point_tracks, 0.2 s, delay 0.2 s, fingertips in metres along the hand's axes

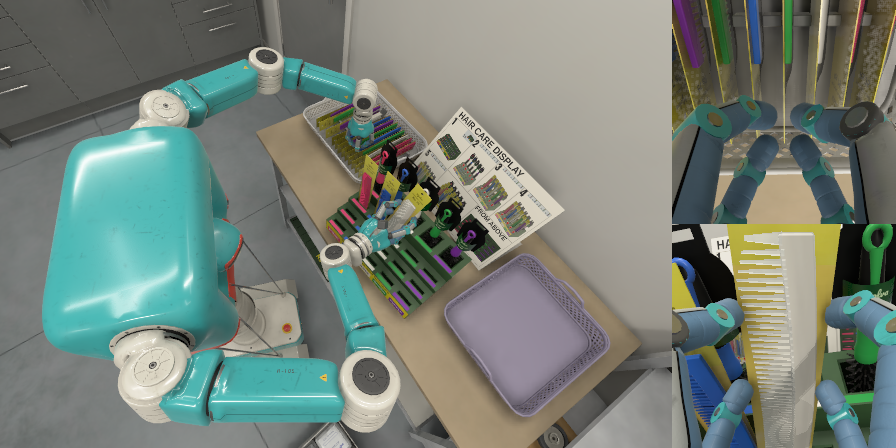R 164 -20 830, 76 -51 39, 28 81 51, 63, tips 0 -38 123, 38 0 123, 0 39 123, -38 0 123. L 79 -277 1151, -3 47 88, 98 20 -7, 15, tips 0 15 123, 15 0 123, 0 -14 123, -15 0 123. Base. Camera 981, 4 -46 -89
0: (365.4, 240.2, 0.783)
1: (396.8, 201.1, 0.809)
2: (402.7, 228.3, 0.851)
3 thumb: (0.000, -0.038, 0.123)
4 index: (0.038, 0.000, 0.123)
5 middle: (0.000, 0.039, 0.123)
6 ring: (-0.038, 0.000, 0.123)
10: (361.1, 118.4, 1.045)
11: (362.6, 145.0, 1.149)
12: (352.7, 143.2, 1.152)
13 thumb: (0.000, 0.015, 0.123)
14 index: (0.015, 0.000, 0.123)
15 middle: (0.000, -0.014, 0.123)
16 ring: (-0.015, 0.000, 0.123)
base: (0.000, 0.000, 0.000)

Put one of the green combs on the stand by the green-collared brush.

0: (369.6, 238.0, 0.799)
1: (400.1, 201.5, 0.829)
2: (408.2, 224.2, 0.854)
3 thumb: (0.000, -0.016, 0.116)
4 index: (0.006, 0.000, 0.111)
5 middle: (0.000, 0.007, 0.111)
6 ring: (-0.006, 0.000, 0.111)
10: (361.1, 118.2, 1.044)
11: (362.7, 144.9, 1.148)
12: (352.7, 143.1, 1.151)
13 thumb: (0.000, 0.014, 0.122)
14 index: (0.014, 0.000, 0.123)
15 middle: (0.000, -0.014, 0.122)
16 ring: (-0.014, 0.000, 0.123)
